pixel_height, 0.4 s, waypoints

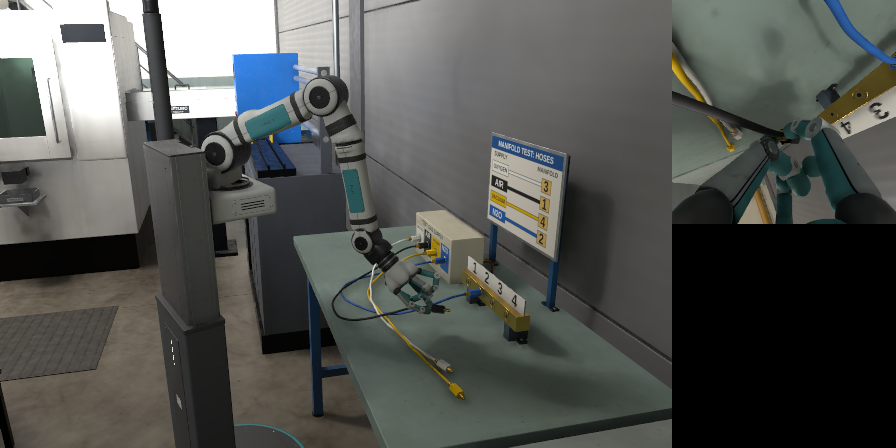R 240 684 1390, 66 67 -34, 60 -74 -31, 38, tips 0 28 100, 10 -2 144, 16 21 108, -16 22 108, -12 -5 146. Base. Camera 776, -1 30 95, 100 2 0

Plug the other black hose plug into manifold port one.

R431288101500469500500t500500500i487501492m499500500r499500500l513502492 B500500500
